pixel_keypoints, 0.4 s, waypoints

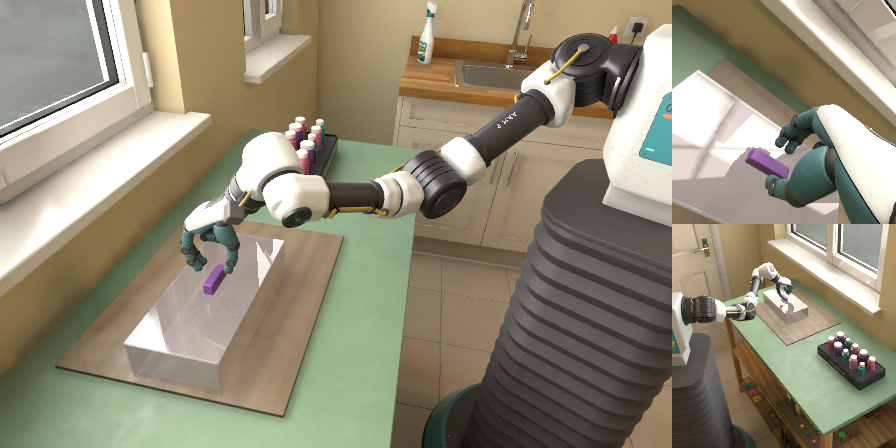R -206 67 767, -5 83 55, -98 -16 15, 35, tips 15 22 124, 23 72 125, 6 71 125, -10 40 66, -21 39 59. Base. Camera 616, 5 -83 -55

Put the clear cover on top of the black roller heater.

R371474506391567507367560505t500506499i500494500m500495500r500501499l500500501 B500500500
